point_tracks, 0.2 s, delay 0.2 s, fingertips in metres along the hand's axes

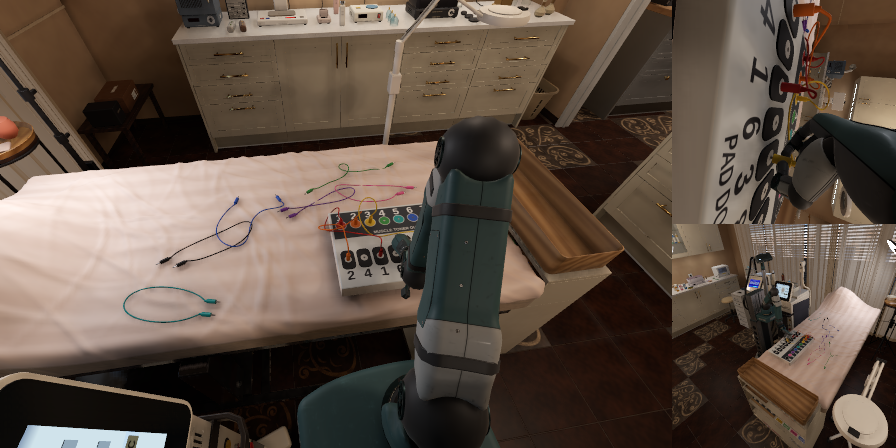R 241 71 906, 62 7 78, -59 -61 53, 0, tips 17 37 106, 18 58 108, 7 45 63. Base. Head -12 49. Camera 798, 0 -66 -75
0: (395.6, 245.6, 0.812)
1: (415.8, 248.3, 0.901)
2: (411.1, 244.1, 0.911)
3 thumb: (0.017, 0.037, 0.106)
4 index: (0.018, 0.058, 0.108)
5 middle: (0.007, 0.045, 0.063)
base: (0.000, 0.000, 0.000)
head: (-0.214, 0.854)

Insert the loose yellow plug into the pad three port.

0: (396.0, 244.5, 0.811)
1: (416.7, 248.9, 0.898)
2: (410.4, 243.3, 0.912)
3 thumb: (0.017, 0.031, 0.108)
4 index: (0.017, 0.064, 0.108)
5 middle: (0.007, 0.045, 0.064)
